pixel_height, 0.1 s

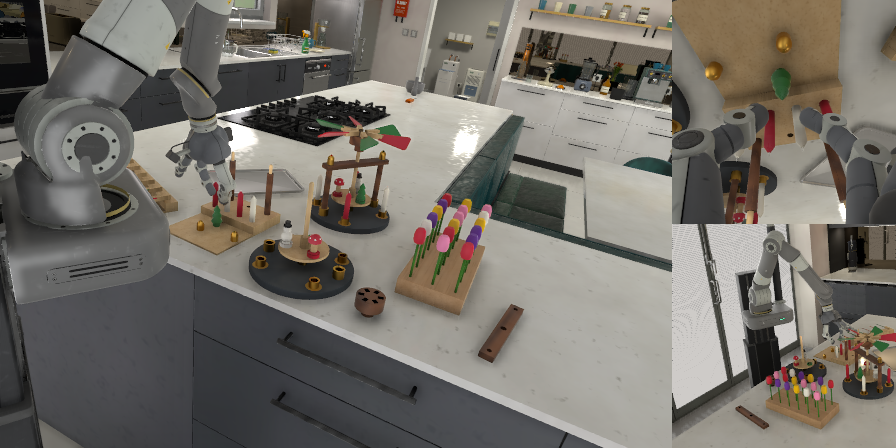R -232 468 1088, 14 97 22, -71 -6 70, 30, tips 0 -28 176, 30 125 157, 0 26 178, -30 123 159. Base. Camera 569, 6 43 90, 99 -14 0

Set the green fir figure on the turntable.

R216198080500500500501t500499500i500500500m500500500r500502498 B500500500
